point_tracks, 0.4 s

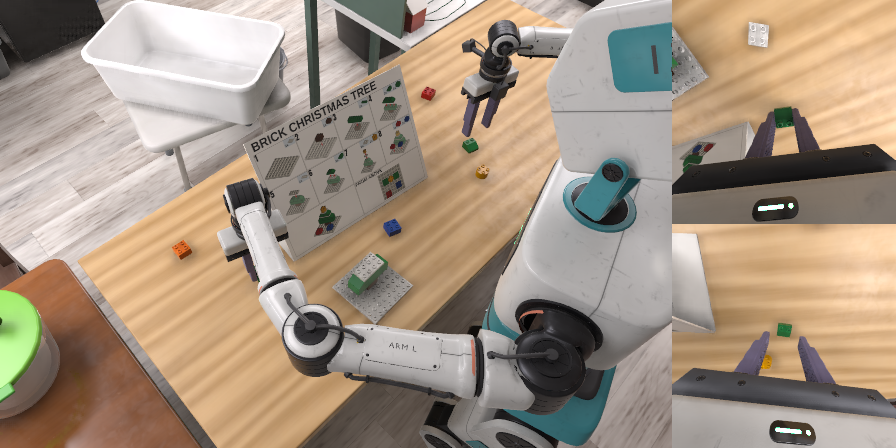R 365 -254 1304, 0 58 82, 87 -41 29, 54. L -163 103 1102, 0 57 82, -90 36 -26, 31. Base. Camera 1001, 0 -58 -82
0: (486.9, 88.5, 1.206)
1: (464.3, 130.4, 1.294)
2: (486.6, 120.3, 1.315)
10: (253.8, 239.9, 1.004)
11: (249.9, 274.3, 1.095)
12: (271.5, 265.4, 1.108)
base: (0.000, 0.000, 0.000)

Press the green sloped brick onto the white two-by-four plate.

0: (486.8, 88.5, 1.206)
1: (464.2, 130.3, 1.293)
2: (486.6, 120.3, 1.315)
10: (277.2, 231.6, 0.973)
11: (273.2, 264.8, 1.069)
12: (292.3, 261.9, 1.073)
